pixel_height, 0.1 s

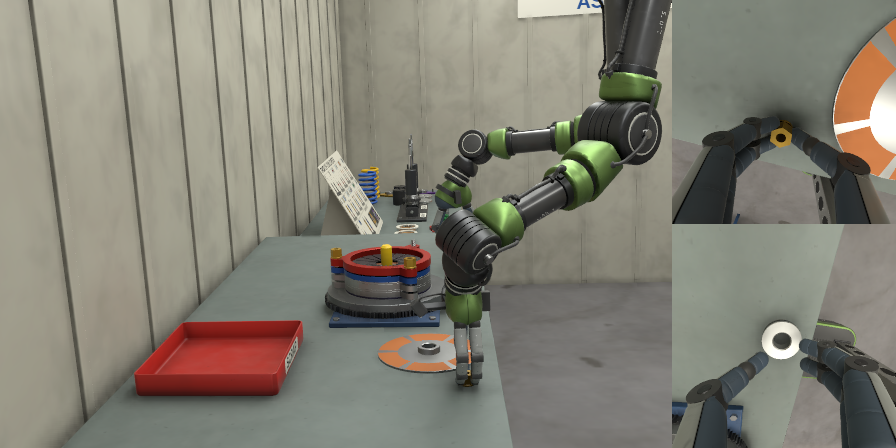R 279 451 1885, 9 100 1, 99 -9 14, 33, tips 0 -26 145, 12 25 147, -12 25 147. L 181 502 1178, 0 100 -9, 0 9 100, 10, tips 0 14 144, 12 -13 146, -12 -14 146. Base. Camera 519, -1 20 98, 100 6 0

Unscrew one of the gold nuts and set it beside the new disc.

R457219120500485500501t500500500i500500500m500500500 L465372018500500500502t500502500i500499500m500498500
